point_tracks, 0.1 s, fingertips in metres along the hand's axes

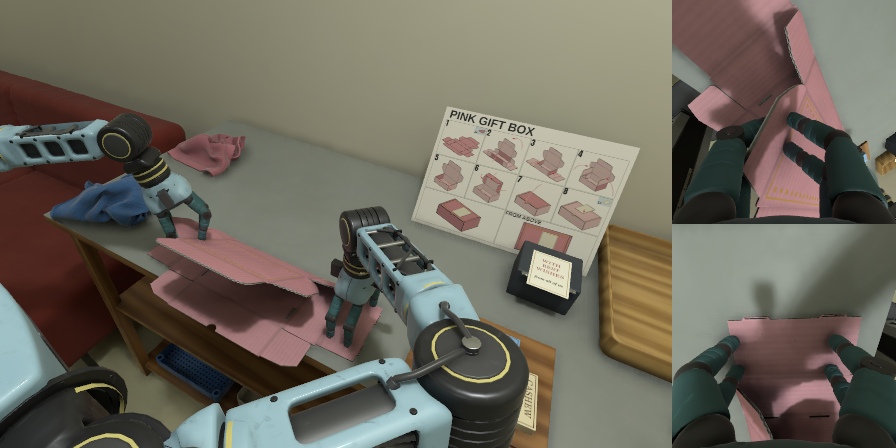R 33 179 733, -6 78 62, -50 52 -69, 92, tips 19 -54 131, 19 54 131, -19 54 131, -19 -54 131. L -281 19 762, 35 76 55, 86 -50 14, 0, tips 17 9 131, 19 -6 130, -19 -9 132, -19 7 127. Base. Camera 614, 5 -78 -63
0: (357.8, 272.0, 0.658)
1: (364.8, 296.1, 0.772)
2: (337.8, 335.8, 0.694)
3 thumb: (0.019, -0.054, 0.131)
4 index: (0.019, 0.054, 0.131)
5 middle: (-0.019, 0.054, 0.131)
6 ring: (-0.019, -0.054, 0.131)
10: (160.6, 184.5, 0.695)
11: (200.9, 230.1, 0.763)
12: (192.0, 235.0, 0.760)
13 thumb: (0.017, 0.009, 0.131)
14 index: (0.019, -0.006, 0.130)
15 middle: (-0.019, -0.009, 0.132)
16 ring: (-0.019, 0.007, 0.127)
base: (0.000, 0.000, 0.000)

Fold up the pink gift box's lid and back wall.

0: (357.6, 275.3, 0.663)
1: (363.5, 300.9, 0.772)
2: (340.2, 335.4, 0.705)
3 thumb: (0.019, -0.052, 0.131)
4 index: (0.019, 0.051, 0.132)
5 middle: (-0.019, 0.048, 0.132)
6 ring: (-0.019, -0.054, 0.132)
10: (164.5, 173.7, 0.714)
11: (205.5, 220.4, 0.771)
12: (196.9, 226.0, 0.766)
13 thumb: (0.020, -0.009, 0.123)
14 index: (0.017, 0.010, 0.121)
15 middle: (-0.021, 0.012, 0.120)
16 ring: (-0.021, 0.005, 0.128)
